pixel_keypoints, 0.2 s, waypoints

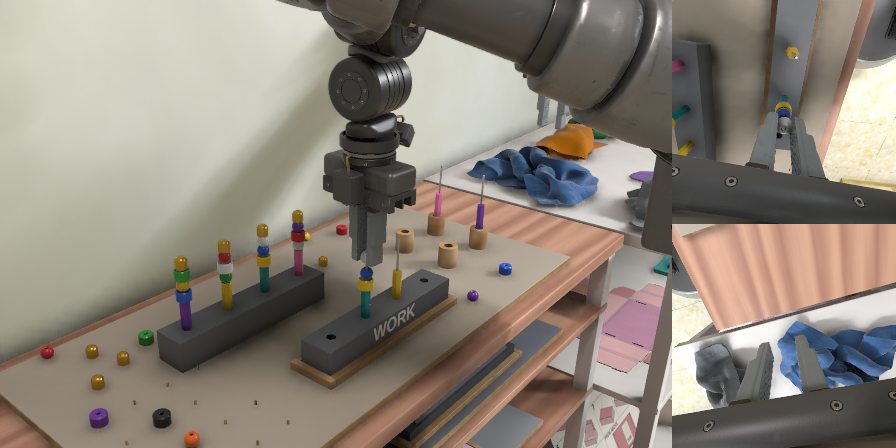R 395 -190 1304, 0 92 39, -72 -27 63, 25. L 39 35 883, 0 92 39, 69 28 -67, 15. Base. Camera 521, 0 -92 -39

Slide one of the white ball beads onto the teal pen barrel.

R721245500 L532412503538554506521543501 B500500500
